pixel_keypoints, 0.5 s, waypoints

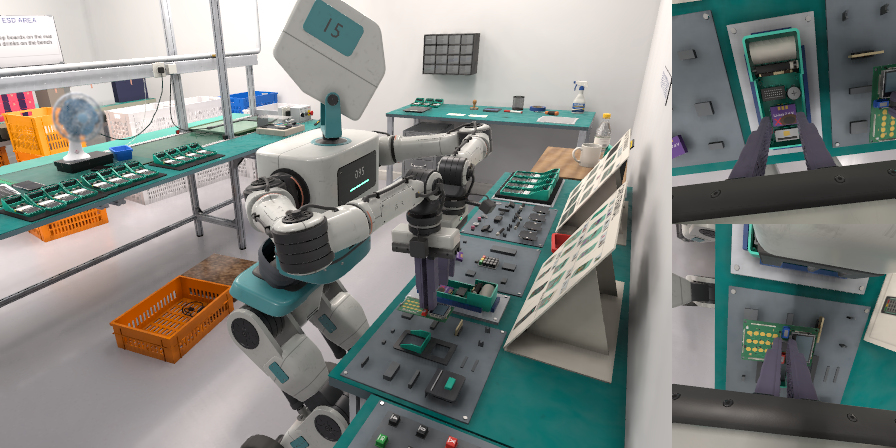R 196 165 989, 11 93 34, 85 9 -52, 8. L 264 123 1117, 3 92 39, -51 35 -79, 37. Base. Camera 1361, -3 -92 -39

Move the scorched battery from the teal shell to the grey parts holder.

R588537500585613498596615502 L610520508603596505612578510 B500500500
